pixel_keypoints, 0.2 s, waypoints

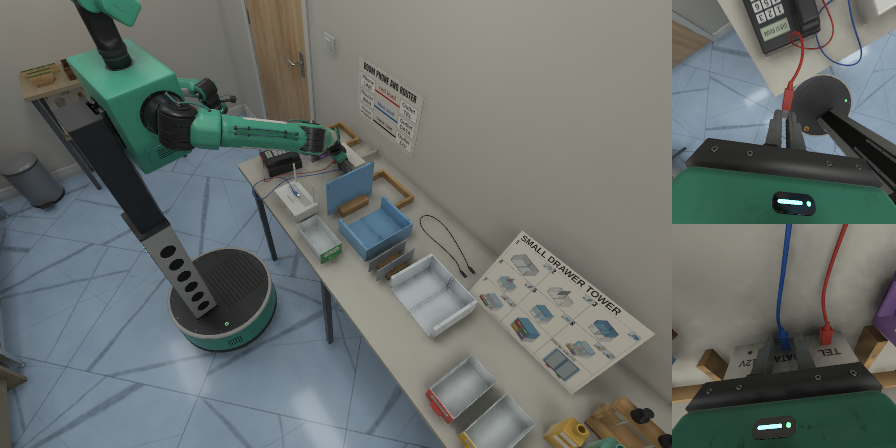R 28 -275 1722, 26 48 84, -56 -63 54, 28. L -491 -416 1609, 19 63 75, -10 77 -62, 7. Base. Camera 1190, -2 -63 -77

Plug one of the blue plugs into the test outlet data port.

R497387495507416495501408495 L380327501391363503392361498 B500500500
